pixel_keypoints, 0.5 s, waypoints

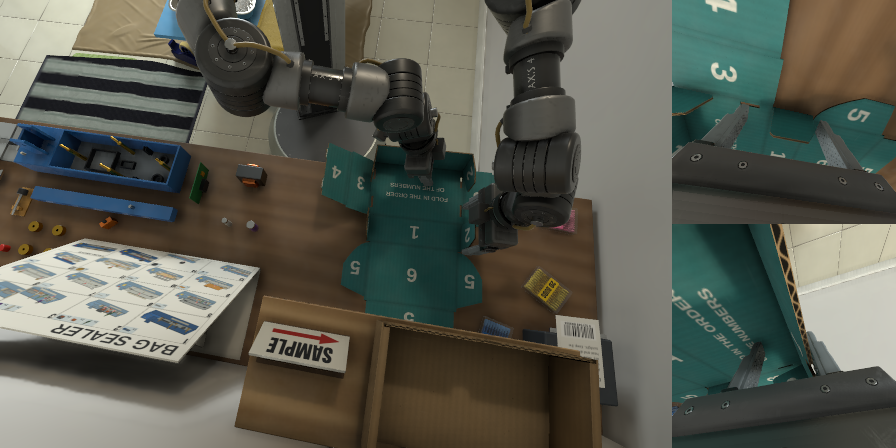R 218 -128 707, 44 27 86, 20 -96 20, 54. L 285 10 648, -11 24 96, -12 96 -26, 90. Base. Camera 1456, -3 -26 -97

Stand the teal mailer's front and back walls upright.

R580388515588442515592405511 L670473490633530495634466489 B500500500
